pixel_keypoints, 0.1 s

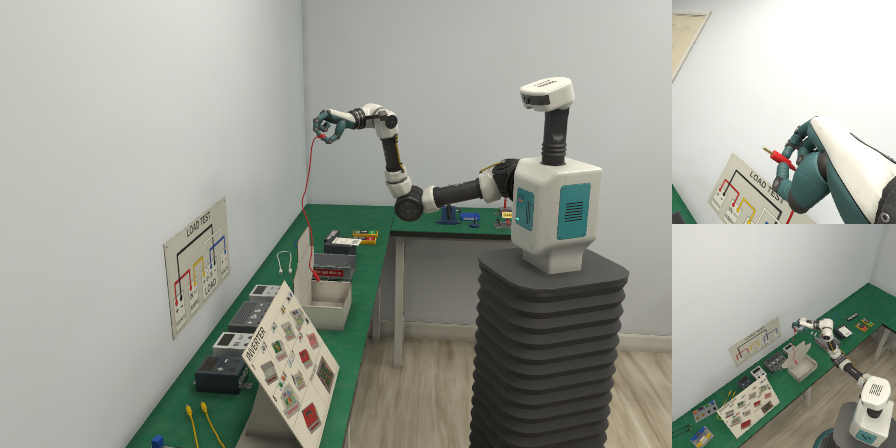R -54 -256 1854, -58 77 -26, -65 -63 -43, 0, tips 18 36 106, 19 56 108, 6 45 63, -10 43 56, -22 42 51. Base. Camera 920, -1 -96 -30

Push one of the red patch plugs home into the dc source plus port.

R504328500483375500479368500t502514493i503485490m500500500r500500500l500500500 B529556488
